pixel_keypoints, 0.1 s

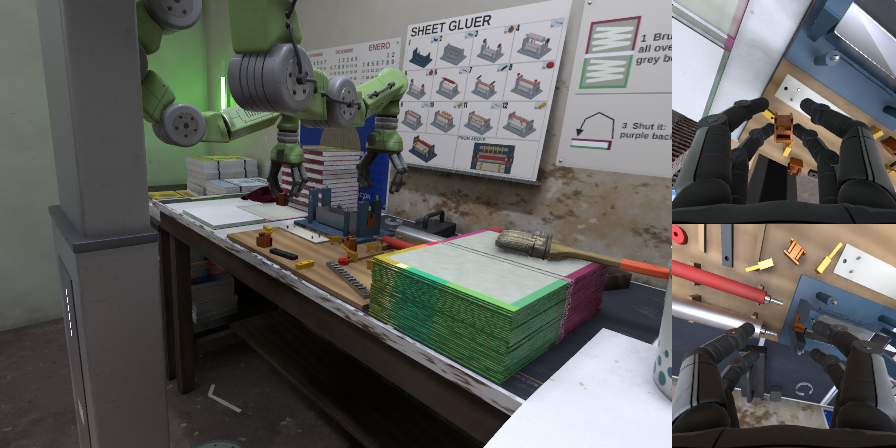R 120 -102 1094, -6 96 26, -86 -18 47, 63, tips 18 -40 146, 18 40 147, -18 40 147, -18 -39 147. L -146 -90 1193, -7 94 33, 94 18 -30, 34, tips 18 25 147, 18 -25 146, -18 -18 151, -18 17 151. Base. Camera 1185, 5 -97 -25

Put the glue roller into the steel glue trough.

R563387486577458500543454472t500500500i500500500m500501500r500500500 L467375525470437522457433525t500500500i500500500m500513496r500486496 B500500500
